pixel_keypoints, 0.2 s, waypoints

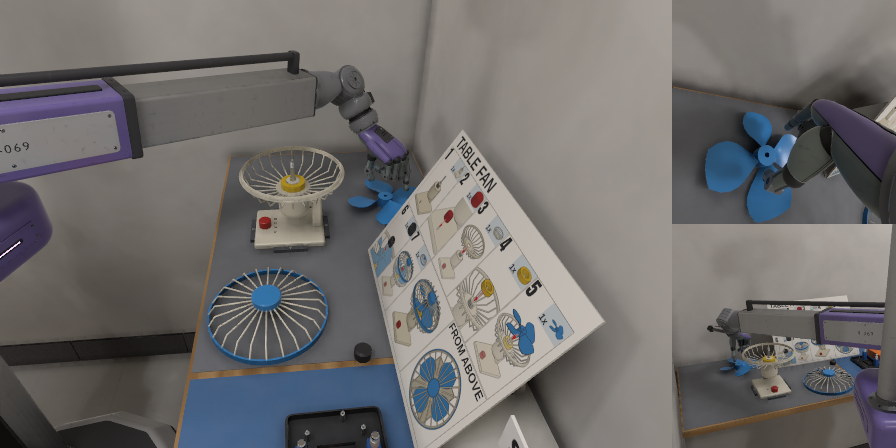R 117 -97 998, -1 79 61, 86 32 -39, 41, tips 15 8 122, 15 91 121, 7 36 87, -8 31 78, -18 33 70. Camera 596, 1 -79 -61

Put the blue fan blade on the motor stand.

R555369509540436506560446510t500507500i500493501m500500500r500500500l500500501
